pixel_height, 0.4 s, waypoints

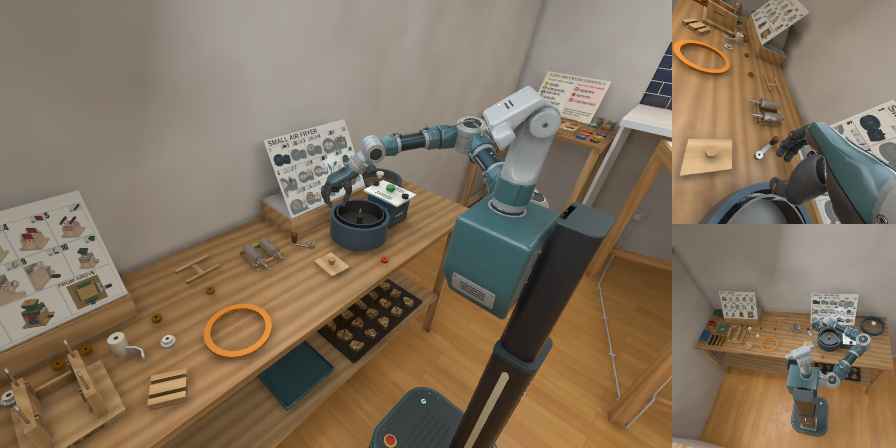R 32 621 1063, -3 100 -1, -100 -3 -9, 30, tips 15 25 125, 24 69 126, 7 70 126, -10 40 66, -21 40 59. Base. Camera 815, 3 55 83, 100 -5 0

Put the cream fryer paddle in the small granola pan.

R336202195500500499501t500500500i500500500m500500500r500501499l499500500 B512615499
